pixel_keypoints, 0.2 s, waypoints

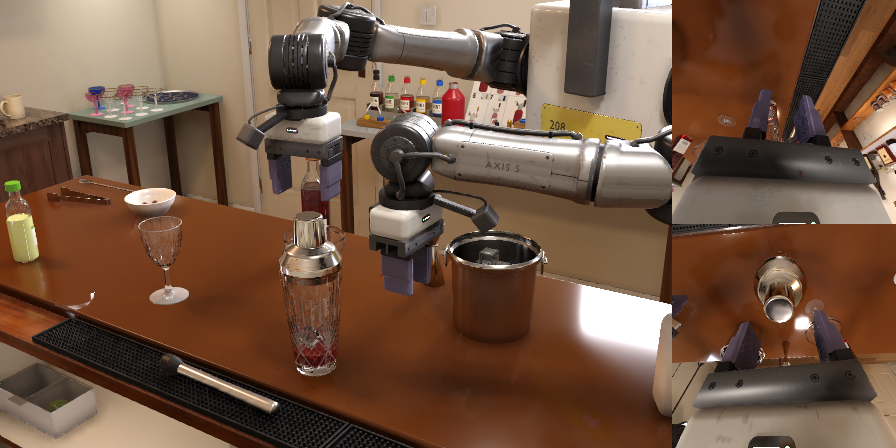R -42 -53 1096, 4 93 36, -87 -14 46, 68. L 92 69 1002, 4 93 36, -59 31 -75, 32. Base. Camera 629, -4 -93 -36

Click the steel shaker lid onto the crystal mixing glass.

R463277506 L569446500 B500500500
